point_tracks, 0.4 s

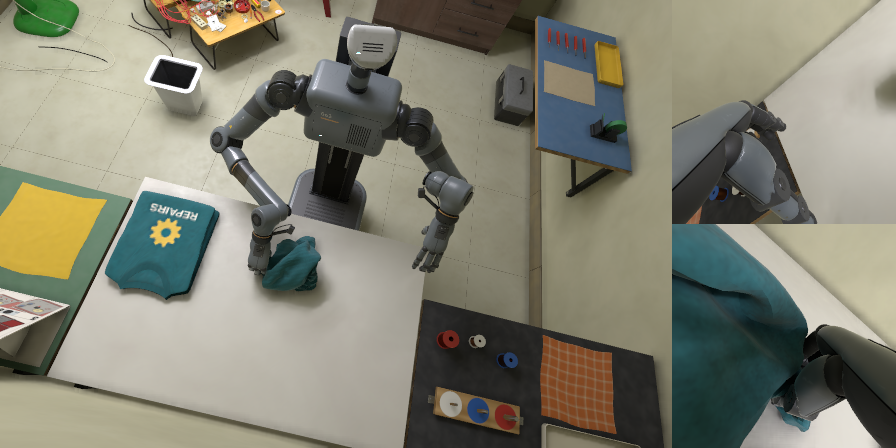R -256 149 1321, -12 38 92, -21 89 -40, 3, tips 16 36 124, 24 57 124, 6 54 126, -13 48 121. L 265 77 1151, -13 38 92, 24 -89 40, 96, tips 17 13 122, 29 -106 123, 6 -107 125, -18 -107 121. Base. Camera 1324, 13 -38 -92
0: (260.9, 254.9, 1.212)
1: (263.8, 262.0, 1.326)
2: (261.9, 268.2, 1.317)
3: (0.016, 0.036, 0.124)
4: (0.024, 0.057, 0.124)
5: (0.006, 0.054, 0.126)
6: (-0.013, 0.048, 0.121)
10: (435.4, 234.5, 1.040)
11: (423.4, 231.2, 1.174)
12: (418.0, 265.5, 1.127)
13: (0.017, 0.013, 0.122)
14: (0.029, -0.106, 0.123)
15: (0.006, -0.107, 0.125)
16: (-0.018, -0.107, 0.121)
base: (0.000, 0.000, 0.000)

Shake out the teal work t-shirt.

0: (260.7, 249.8, 1.159)
1: (263.7, 258.1, 1.273)
2: (262.0, 263.6, 1.265)
3: (0.023, 0.077, 0.100)
4: (0.022, 0.035, 0.113)
5: (0.006, 0.037, 0.117)
6: (-0.012, 0.049, 0.121)
10: (435.3, 234.7, 1.040)
11: (423.4, 231.3, 1.174)
12: (417.9, 265.7, 1.127)
